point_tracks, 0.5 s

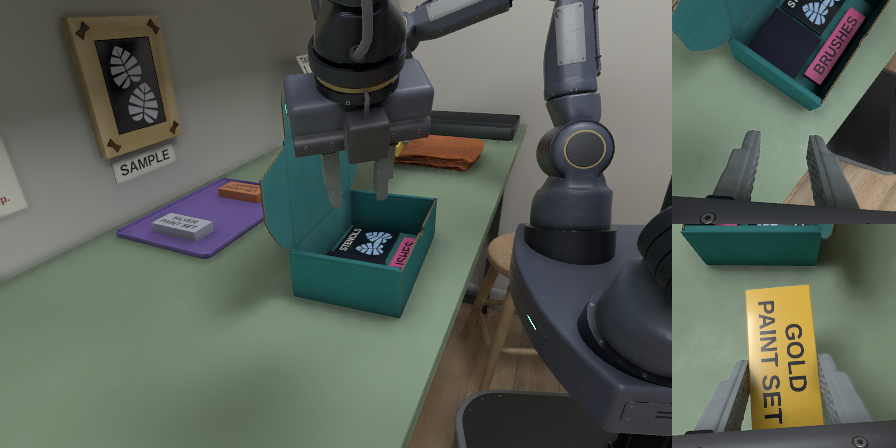R 116 -180 898, -10 99 -5, -96 -9 26, 49. L 21 -35 422, 4 61 79, 98 -16 7, 35. Base. Camera 371, -4 -90 -44
0: (395.9, 80.5, 0.904)
1: (407.1, 137.2, 0.889)
2: (374.1, 136.1, 0.907)
10: (355.8, 81.0, 0.328)
11: (383.8, 183.3, 0.424)
12: (329.2, 192.1, 0.421)
base: (0.000, 0.000, 0.000)

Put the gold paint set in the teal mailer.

0: (395.9, 80.5, 0.905)
1: (406.7, 137.1, 0.890)
2: (374.5, 136.0, 0.908)
10: (355.9, 80.3, 0.329)
11: (383.9, 182.4, 0.426)
12: (329.4, 191.3, 0.422)
base: (-0.004, 0.032, -0.035)
